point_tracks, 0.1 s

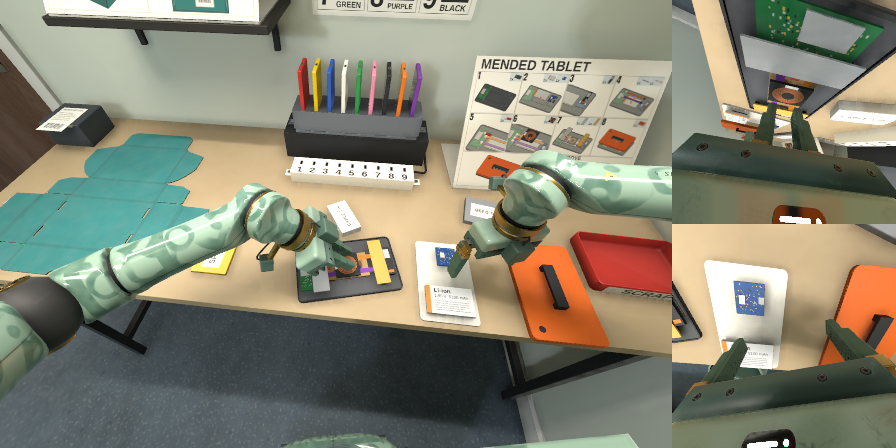R 279 77 553, 0 62 78, 98 -17 13, 110. L 20 67 574, 64 40 66, -15 -78 61, 22. Base. Head -4 52. Camera 536, 0 -62 -78
0: (511.3, 224.4, 0.458)
1: (450.0, 269.9, 0.544)
2: (512.0, 256.8, 0.561)
10: (301.9, 234.0, 0.495)
11: (343.5, 247.9, 0.586)
12: (347.0, 265.7, 0.561)
base: (0.000, 0.000, 0.000)
head: (-0.074, 0.899)

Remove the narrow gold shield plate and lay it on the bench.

0: (486.4, 221.5, 0.462)
1: (426.6, 257.6, 0.561)
2: (496.0, 263.7, 0.552)
10: (301.8, 234.1, 0.495)
11: (343.4, 247.9, 0.586)
12: (346.9, 265.8, 0.561)
head: (-0.073, 0.900)
